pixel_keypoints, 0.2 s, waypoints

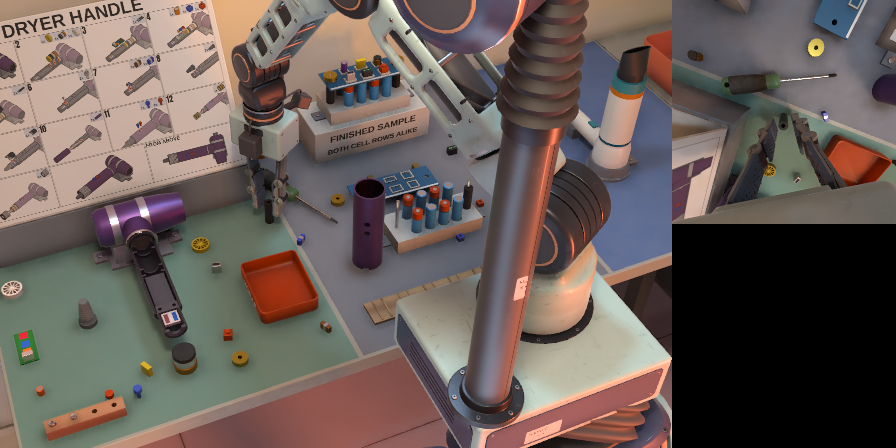R -114 -42 1614, -1 72 69, 86 35 -36, 27. Base. Camera 1125, 0 -73 -68

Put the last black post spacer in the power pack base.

R429381501421456501444470501 B500500500
